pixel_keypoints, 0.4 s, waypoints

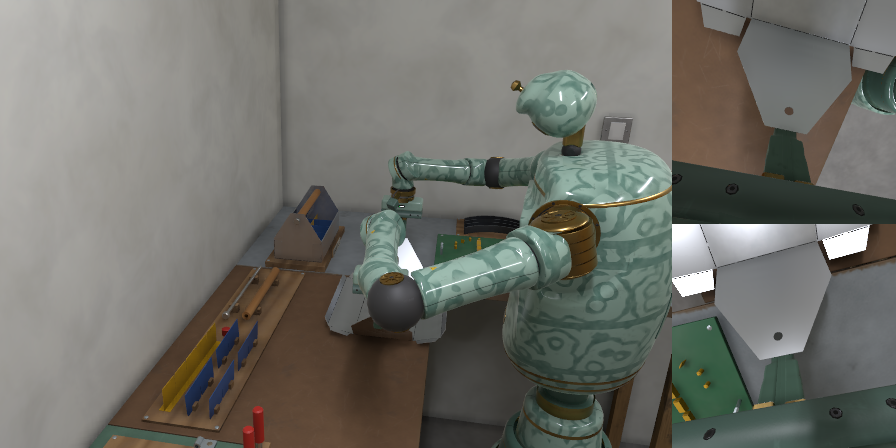R 182 42 1787, -1 93 37, -98 -8 18, 0. L 92 209 1350, -1 93 36, 98 8 -17, 0. Base. Camera 786, 1 -93 -37

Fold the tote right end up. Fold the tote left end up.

R563453459565516460558515460 L548527532551602532540600532 B500500500
